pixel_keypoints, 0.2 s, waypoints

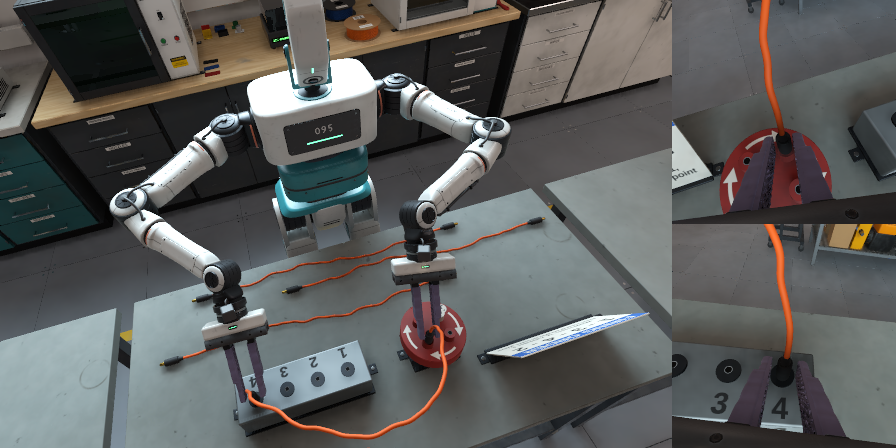R -179 360 821, 24 97 3, -97 24 -8, 30. L 203 235 840, 12 99 12, -99 12 0, 23. Base. Camera 951, -9 -64 -76

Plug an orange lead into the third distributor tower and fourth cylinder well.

R402669503428744503405754503 L586580501581660501603657501 B500500500
